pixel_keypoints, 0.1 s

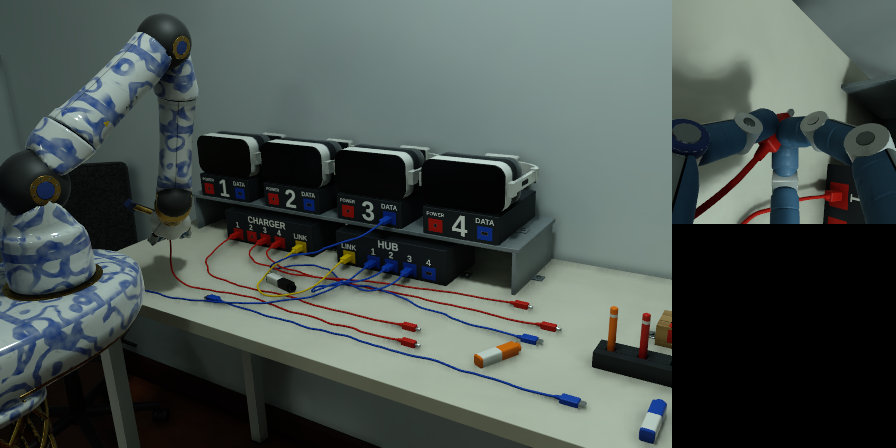R -398 19 1638, -27 28 92, 67 -63 39, 4, tips 0 -13 145, 3 1 141, -11 7 145. Base. Camera 612, -6 -94 -33

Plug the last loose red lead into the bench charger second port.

R340486503340509507346503504t500509495i497498498m508488493 B500500500
